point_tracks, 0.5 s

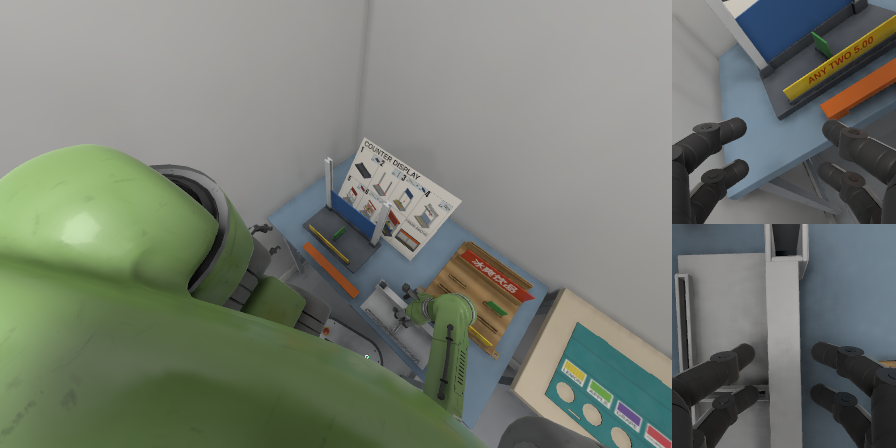R 236 286 768, -18 31 93, 71 -61 35, 42, tips 18 -29 147, 18 29 146, -18 29 146, -18 -29 147. L -232 56 789, 62 -26 74, 35 93 3, 57, tips 19 36 146, 18 -36 146, -18 -36 147, -18 36 146. Base. Camera 842, 0 -49 -87
0: (423.2, 307.8, 0.656)
1: (398.4, 313.2, 0.757)
2: (409.3, 299.9, 0.778)
3: (0.018, -0.029, 0.147)
4: (0.018, 0.029, 0.146)
5: (-0.018, 0.029, 0.146)
6: (-0.018, -0.029, 0.147)
10: (237.1, 250.8, 0.700)
11: (273.2, 249.0, 0.790)
12: (265.3, 228.7, 0.788)
13: (0.019, 0.036, 0.146)
14: (0.018, -0.036, 0.146)
15: (-0.018, -0.036, 0.147)
16: (-0.018, 0.036, 0.146)
base: (0.000, 0.000, 0.000)

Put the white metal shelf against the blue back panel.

0: (422.5, 307.7, 0.660)
1: (398.6, 312.7, 0.762)
2: (408.5, 300.6, 0.781)
3: (0.018, -0.025, 0.147)
4: (0.018, 0.025, 0.146)
5: (-0.018, 0.025, 0.146)
6: (-0.018, -0.024, 0.147)
10: (237.1, 250.8, 0.700)
11: (273.2, 249.0, 0.790)
12: (265.3, 228.6, 0.788)
